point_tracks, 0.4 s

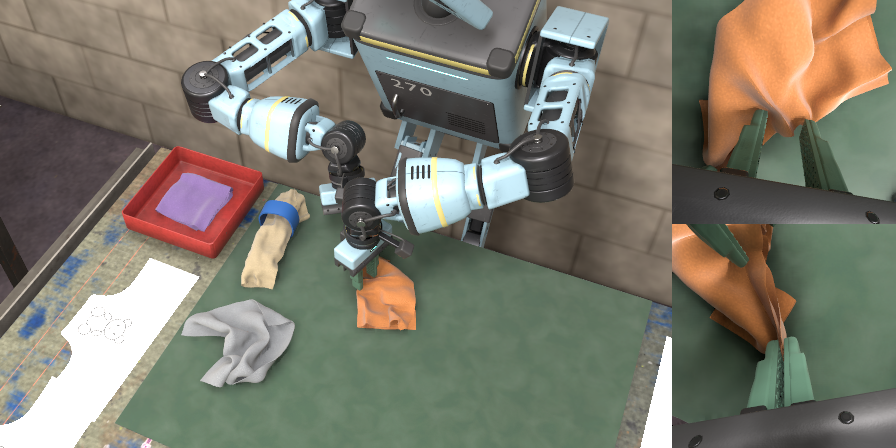R 36 33 1663, 10 91 41, -99 14 -5, 3. L 55 101 1591, 5 65 76, -67 58 -46, 30. Base. Camera 2158, -3 -66 -75
0: (347.2, 184.1, 1.615)
1: (358.7, 238.7, 1.664)
2: (347.3, 240.3, 1.663)
10: (362.3, 235.9, 1.500)
11: (355.1, 283.8, 1.579)
12: (372.4, 267.8, 1.602)
base: (0.000, 0.000, 0.000)

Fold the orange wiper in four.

0: (347.2, 184.2, 1.615)
1: (358.2, 238.8, 1.664)
2: (347.8, 240.3, 1.663)
10: (362.6, 233.9, 1.466)
11: (353.4, 281.5, 1.548)
12: (374.6, 268.1, 1.566)
